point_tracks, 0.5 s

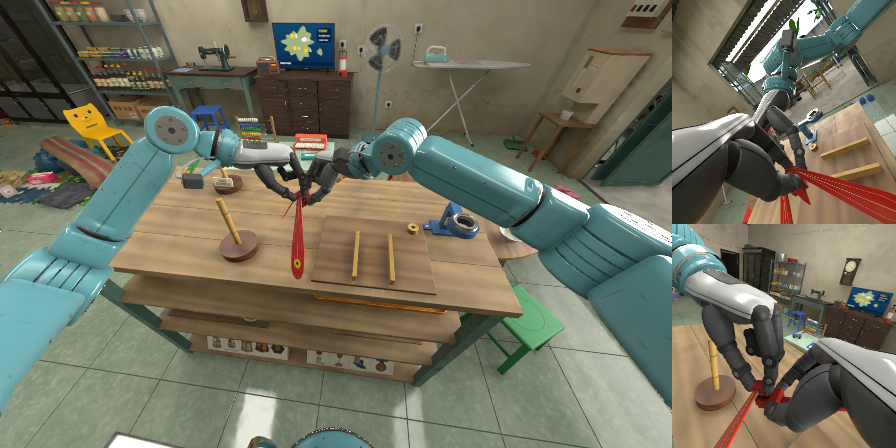R -58 -65 493, -54 68 50, -37 -72 58, 9, tips 16 29 124, 16 61 125, 7 45 62. L -80 -66 468, 40 62 68, -87 49 6, 2, tips 16 -34 125, 16 -57 125, 6 -45 63. Base. Head 9 44. Camera 487, 0 -72 -70
0: (338.6, 147.4, 0.433)
1: (310.5, 197.9, 0.484)
2: (306.5, 189.3, 0.501)
3: (0.016, 0.029, 0.124)
4: (0.016, 0.061, 0.125)
5: (0.007, 0.045, 0.062)
10: (260.8, 141.5, 0.387)
11: (292.0, 193.9, 0.469)
12: (301.1, 188.6, 0.467)
13: (0.016, -0.034, 0.125)
14: (0.016, -0.057, 0.125)
15: (0.006, -0.045, 0.063)
base: (0.000, 0.000, 0.000)
head: (0.156, 0.769)

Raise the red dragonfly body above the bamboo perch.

0: (338.6, 147.4, 0.433)
1: (309.8, 196.5, 0.487)
2: (307.1, 190.6, 0.498)
3: (0.016, 0.039, 0.121)
4: (0.017, 0.050, 0.122)
10: (259.8, 142.7, 0.384)
11: (292.2, 194.1, 0.467)
12: (300.5, 188.9, 0.466)
13: (0.018, -0.051, 0.119)
14: (0.018, -0.042, 0.119)
